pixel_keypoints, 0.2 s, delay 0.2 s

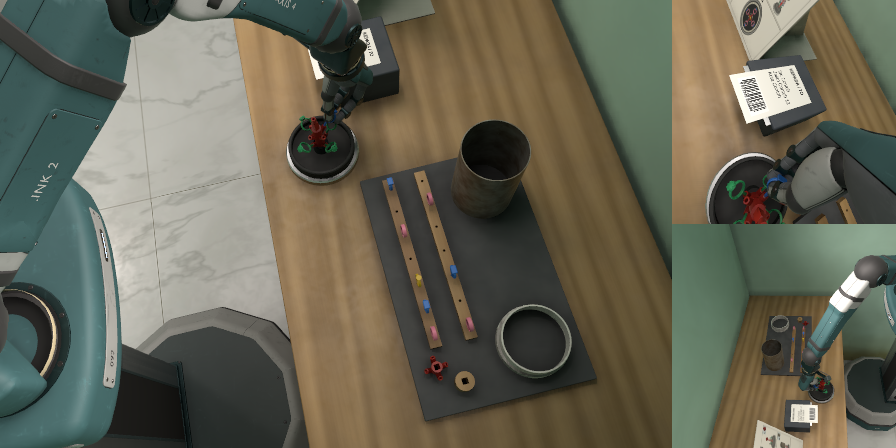R -5 -180 988, -33 61 72, 69 -37 63, 0, tips 15 39 123, 24 52 126, 6 52 125. Base. Camera 945, -8 -36 -93

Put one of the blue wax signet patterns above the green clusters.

R522245500491338498501331502t501493500i501505502m499500500 B500500500
